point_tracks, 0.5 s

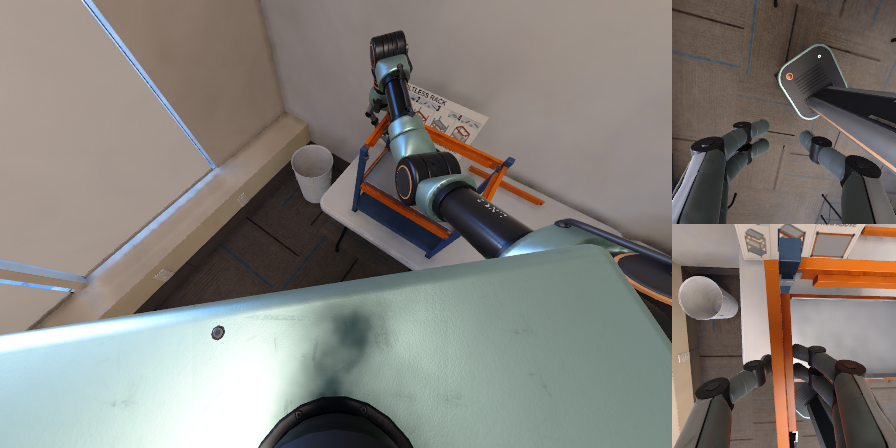R 151 -316 731, 14 32 94, 84 46 -28, 15, tips 0 -17 145, 12 15 146, -12 15 146. L -251 323 646, 8 43 90, 89 38 -26, 32, tips 0 25 145, 12 -24 147, -12 -24 146. Base. Camera 929, 0 -41 -91
0: (383.4, 94.6, 0.618)
1: (376.5, 124.3, 0.736)
2: (386.1, 127.9, 0.726)
3: (0.000, -0.017, 0.145)
4: (0.012, 0.015, 0.146)
5: (-0.012, 0.015, 0.146)
10: (226.7, 335.7, 0.538)
11: (255.1, 339.5, 0.639)
12: (240.9, 330.2, 0.653)
13: (0.000, 0.025, 0.145)
14: (0.012, -0.024, 0.147)
15: (-0.012, -0.024, 0.146)
base: (0.000, 0.000, 0.000)

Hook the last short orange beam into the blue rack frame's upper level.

0: (385.0, 99.4, 0.629)
1: (380.2, 128.7, 0.745)
2: (385.6, 131.1, 0.738)
3: (0.000, 0.006, 0.134)
4: (0.012, -0.006, 0.137)
5: (-0.012, -0.004, 0.138)
10: (226.6, 335.8, 0.538)
11: (255.0, 339.5, 0.639)
12: (240.8, 330.2, 0.653)
14: (0.012, -0.023, 0.147)
